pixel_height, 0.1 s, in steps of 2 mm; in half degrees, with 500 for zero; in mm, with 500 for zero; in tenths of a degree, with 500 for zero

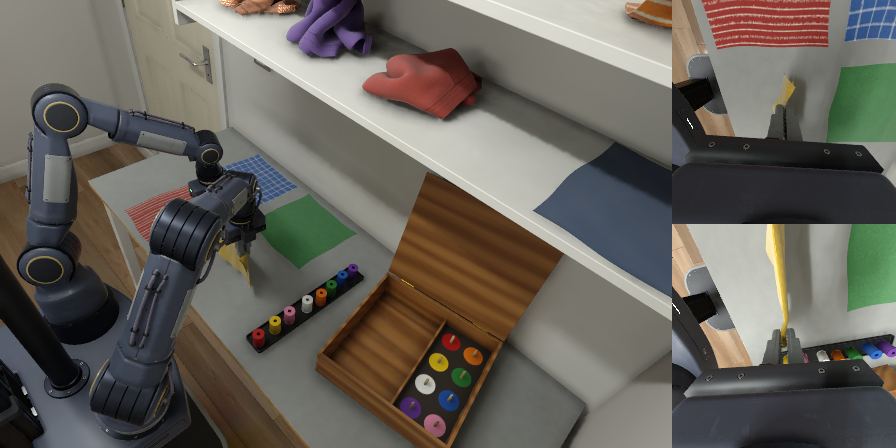R -156 876 754, 0 100 0, 81 1 59, 8. L -256 875 891, 0 100 0, 80 0 59, 2. Base. Camera 1835, 7 70 71, 99 -10 0

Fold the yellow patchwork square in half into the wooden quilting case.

R240243490500512500498 L218203490500512500501 B500500500
